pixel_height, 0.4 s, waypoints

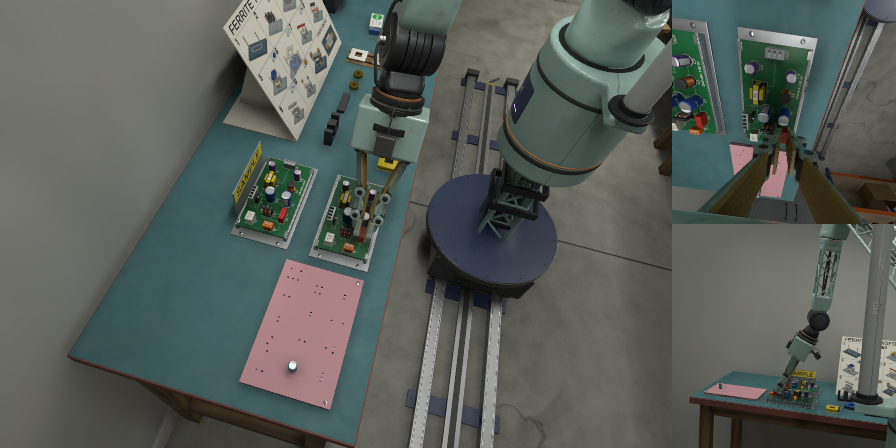R 110 708 466, -11 91 -40, 96 0 -27, 10. Base. Camera 772, 6 84 55, 100 -7 0

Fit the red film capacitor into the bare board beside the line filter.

R364225057500500500490 B500500500
